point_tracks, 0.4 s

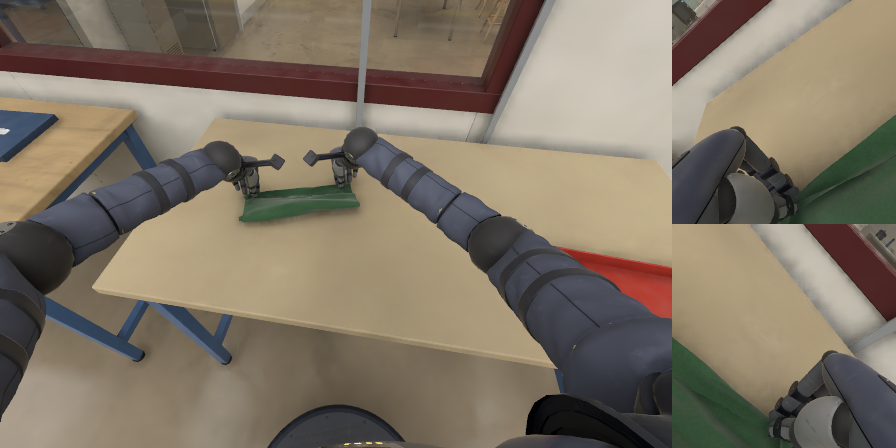R 10 -115 811, 0 60 80, -25 -77 58, 0, tips 14 39 126, 19 51 126, 4 48 126, -13 47 121, -27 49 109. L -212 -88 788, -1 60 80, 8 80 -60, 0, tips 13 -40 125, 19 -50 126, 4 -51 126, -13 -47 122, -28 -49 110. Base. Camera 588, 0 -62 -79
0: (339.3, 144.3, 0.716)
1: (339.6, 182.9, 0.805)
2: (337.7, 177.8, 0.817)
3: (0.014, 0.039, 0.126)
4: (0.019, 0.051, 0.126)
5: (0.004, 0.048, 0.126)
6: (-0.013, 0.047, 0.121)
7: (-0.027, 0.049, 0.109)
10: (243.3, 153.9, 0.692)
11: (253.9, 192.5, 0.782)
12: (254.6, 186.9, 0.794)
13: (0.013, -0.040, 0.125)
14: (0.019, -0.050, 0.126)
15: (0.004, -0.051, 0.126)
16: (-0.013, -0.047, 0.122)
17: (-0.028, -0.049, 0.110)
base: (0.000, 0.000, 0.000)

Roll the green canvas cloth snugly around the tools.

0: (339.2, 144.0, 0.715)
1: (340.5, 185.0, 0.800)
2: (336.9, 175.3, 0.822)
3: (0.015, 0.026, 0.125)
4: (0.021, 0.067, 0.126)
5: (0.004, 0.066, 0.126)
6: (-0.013, 0.065, 0.122)
7: (-0.028, 0.070, 0.110)
10: (243.3, 153.9, 0.692)
11: (253.5, 195.1, 0.776)
12: (254.7, 184.4, 0.799)
13: (0.015, -0.026, 0.124)
14: (0.021, -0.067, 0.125)
15: (0.004, -0.065, 0.125)
16: (-0.014, -0.069, 0.122)
17: (-0.029, -0.069, 0.110)
